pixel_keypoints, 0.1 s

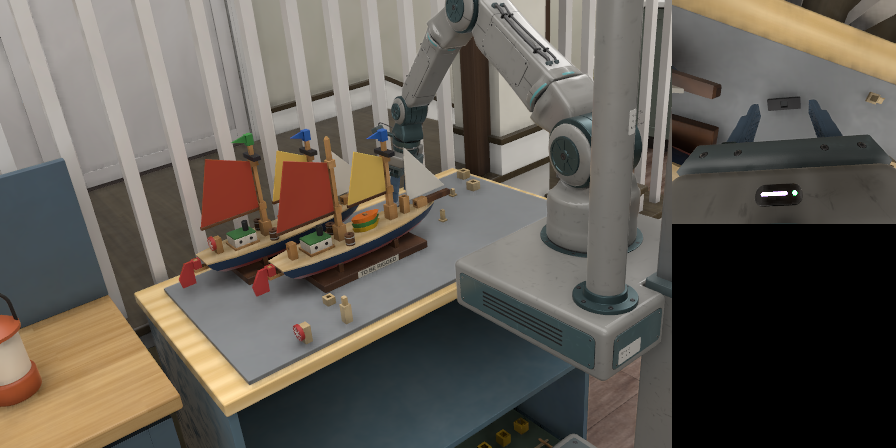R 168 -84 1661, -4 85 53, 55 -42 72, 64. Base. Camera 703, -13 -90 -42

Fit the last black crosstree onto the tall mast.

R568394503556467503571447503 B500500500
